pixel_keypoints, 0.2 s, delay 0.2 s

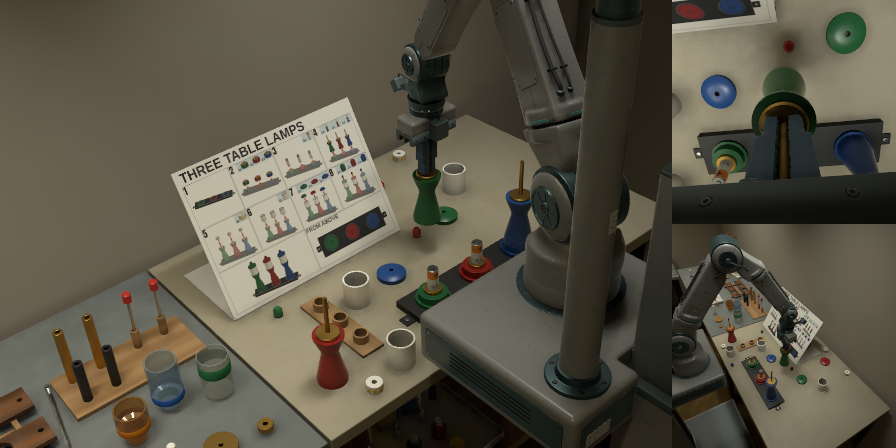R 176 -112 1743, 6 82 57, 79 -39 47, 8. Base. Camera 1899, -7 -82 -57

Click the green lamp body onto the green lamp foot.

R594353442590442445598436443 B500500500
